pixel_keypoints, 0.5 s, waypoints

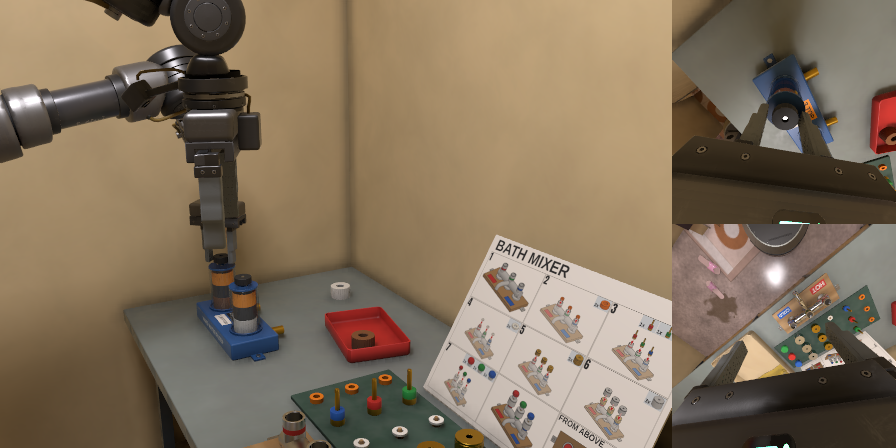R -121 -4 744, 2 96 27, -3 -27 96, 110. L -250 70 1502, 2 96 27, 96 6 -27, 43. Base. Camera 623, -2 -96 -27

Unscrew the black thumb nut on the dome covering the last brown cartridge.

R379325500 L381467499385553485385540514 B500500500
